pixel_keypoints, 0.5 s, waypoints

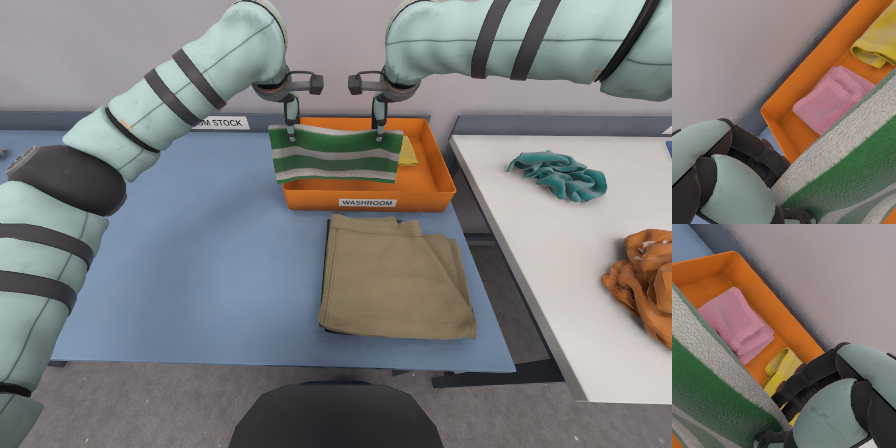R 91 -197 488, 0 66 75, 0 -75 66, 18, tips 13 23 105, 17 53 105, 4 54 105. L -92 -198 488, 0 65 76, 0 76 -65, 20, tips 13 -22 105, 18 -55 106, 3 -55 105. Base. Head 0 40. Camera 1278, 0 -60 -80

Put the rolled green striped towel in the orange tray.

R549267499541369504539359495t500503499i500499500m500499500 L446267500456368510457359490t500496499i500502500m500501500 B499427501
